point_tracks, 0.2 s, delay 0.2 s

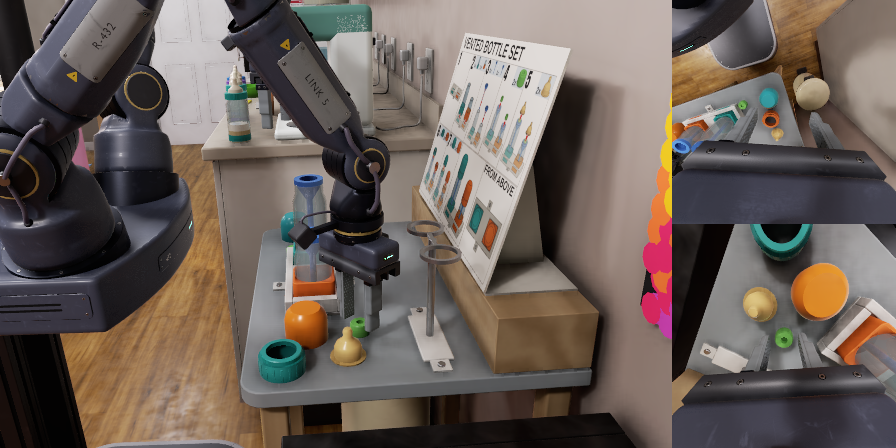R 33 127 787, 4 93 36, -66 -25 71, 39. L -117 -209 1114, 3 93 36, 34 -35 88, 75. Base. Camera 432, -3 -93 -36
0: (356.5, 234.4, 0.744)
1: (373.5, 321.8, 0.766)
2: (343.9, 306.4, 0.808)
10: (271.6, 54.0, 1.071)
11: (285.8, 113.0, 1.155)
12: (265.2, 121.9, 1.072)
base: (0.000, 0.000, 0.000)

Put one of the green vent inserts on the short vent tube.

0: (356.5, 238.1, 0.746)
1: (369.8, 323.2, 0.774)
2: (347.3, 311.3, 0.806)
10: (271.6, 54.0, 1.071)
11: (285.8, 113.0, 1.155)
12: (265.2, 121.8, 1.072)
